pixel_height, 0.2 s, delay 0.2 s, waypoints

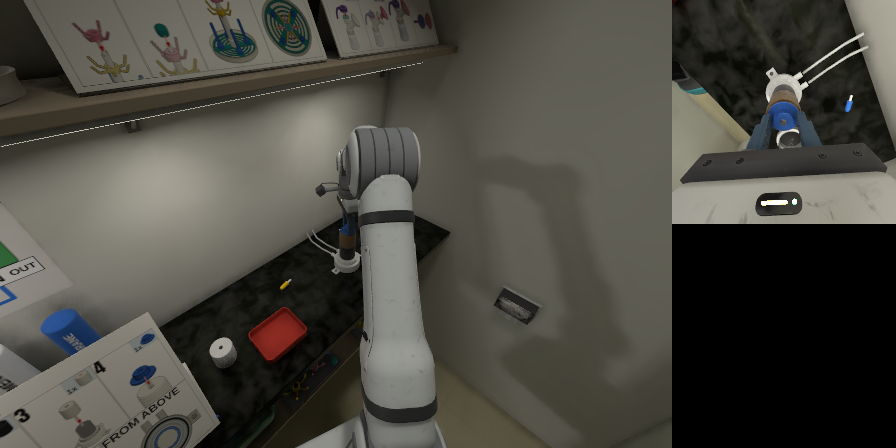R 40 555 701, 0 100 0, -27 0 96, 36. Base. Camera 726, 0 61 79, 100 0 0

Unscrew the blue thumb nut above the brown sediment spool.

R347225171500557500500 B500500500
